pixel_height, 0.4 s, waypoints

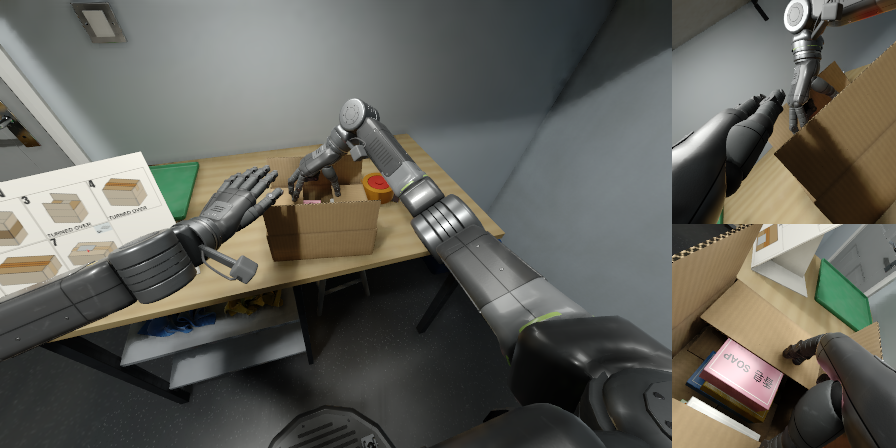R -46 436 527, 0 100 0, -99 0 -12, 96, tips 15 -11 123, 24 106 124, 6 107 125, -10 40 66, -22 39 60. L -148 370 359, 15 84 51, -23 54 -81, 30, tips 56 -104 74, 27 -144 97, 4 -154 102, -18 -145 97, -40 -123 85. Base. Head -17 43. Camera 550, 1 72 69, 100 -2 0

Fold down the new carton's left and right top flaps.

R316194110499500499500t501503500i500501500m500498501r500500500l500500500 L272228154535501508501i500500500m500500501r500499500l500500500 B500500500 E500500
